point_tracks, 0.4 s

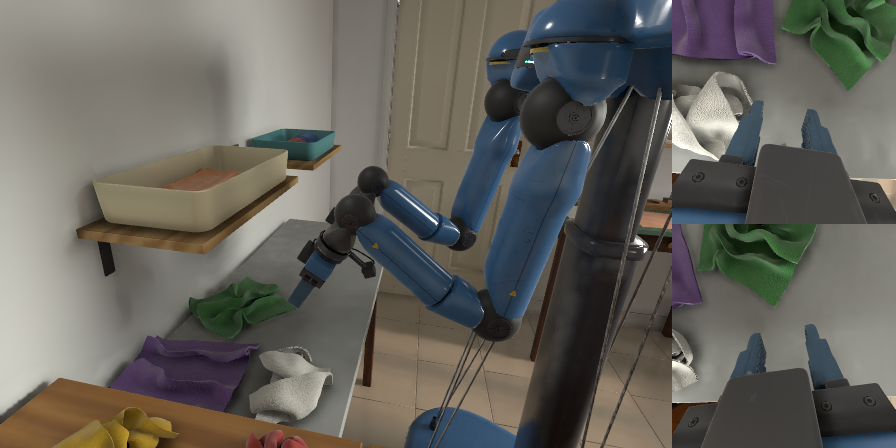R -29 75 998, -53 79 30, 17 -25 95, 44. L -74 144 812, -49 72 50, 27 -41 87, 44. Base. Camera 577, 2 -94 -35
0: (348.9, 215.0, 0.961)
1: (321.3, 256.3, 0.967)
2: (326.2, 248.2, 1.028)
10: (327.0, 252.5, 0.752)
11: (305.1, 283.2, 0.839)
12: (294.3, 300.4, 0.784)
base: (0.000, 0.000, 0.000)

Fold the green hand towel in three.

0: (348.9, 218.0, 0.964)
1: (321.3, 259.2, 0.970)
2: (326.1, 251.0, 1.031)
10: (326.9, 256.0, 0.755)
11: (305.0, 286.3, 0.842)
12: (294.3, 303.6, 0.787)
